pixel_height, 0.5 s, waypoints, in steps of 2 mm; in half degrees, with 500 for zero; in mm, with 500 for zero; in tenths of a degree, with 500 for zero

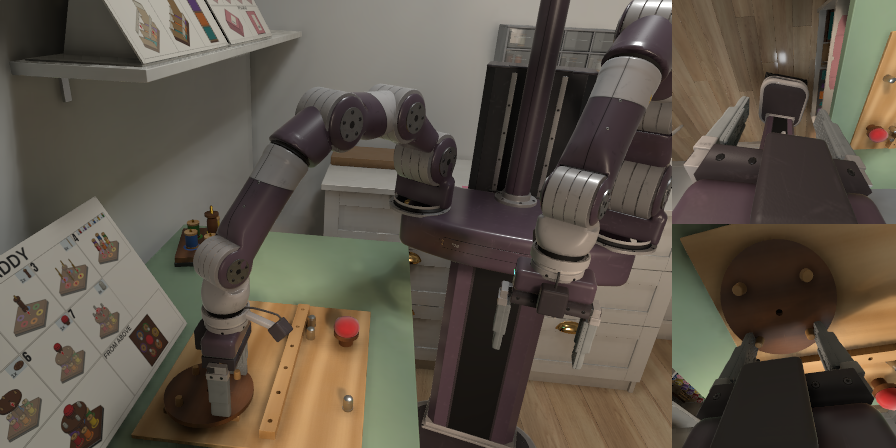R -145 559 609, 0 100 0, 10 0 99, 82. L 298 422 558, 0 100 0, -93 0 36, 94. Base. Camera 1377, 2 41 91, 100 -4 0

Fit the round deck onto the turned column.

R230371416500499500490 L536345478500500500500
